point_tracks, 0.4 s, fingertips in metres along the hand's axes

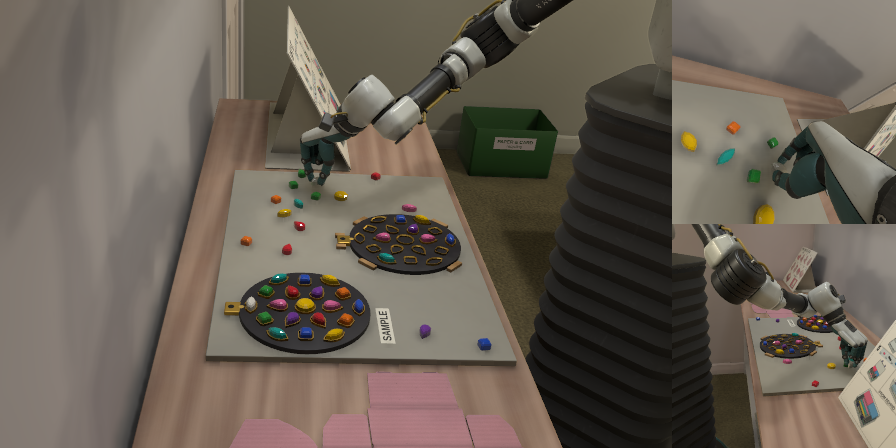R -41 -98 1540, -7 87 48, -78 -35 52, 2, tips 15 34 124, 16 59 126, 7 43 69, -10 40 62, -22 40 55. Base. Camera 1510, 6 -87 -49
0: (318.4, 121.6, 1.481)
1: (319.2, 177.6, 1.534)
2: (311.0, 174.2, 1.545)
3 thumb: (0.015, 0.034, 0.124)
4 index: (0.016, 0.059, 0.126)
5 middle: (0.007, 0.043, 0.069)
6 ring: (-0.010, 0.040, 0.062)
7 little: (-0.022, 0.040, 0.055)
base: (0.000, 0.000, 0.000)

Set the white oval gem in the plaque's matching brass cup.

0: (340.0, 135.3, 1.389)
1: (340.6, 193.7, 1.445)
2: (330.9, 191.6, 1.450)
3 thumb: (0.015, 0.041, 0.123)
4 index: (0.016, 0.052, 0.124)
6 ring: (-0.010, 0.041, 0.061)
7 little: (-0.021, 0.040, 0.055)
